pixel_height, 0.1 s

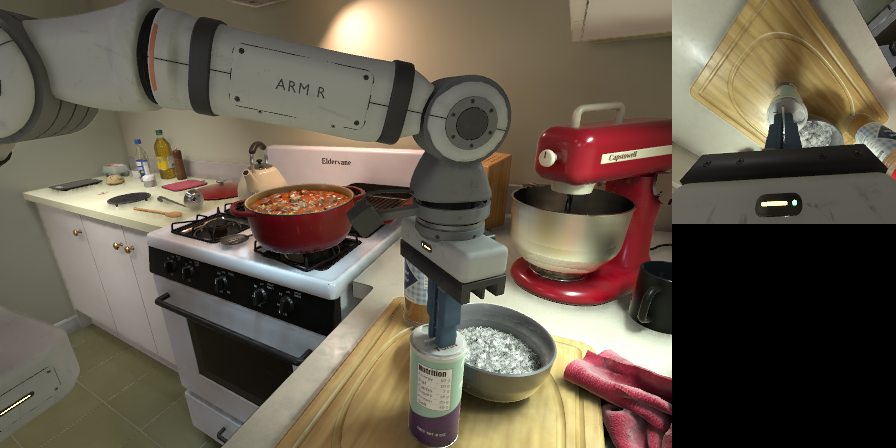R 102 252 322, 0 100 0, -31 -1 95, 3. Camera 418, -2 35 94, 100 6 0

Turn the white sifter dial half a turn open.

R442337159500496500501
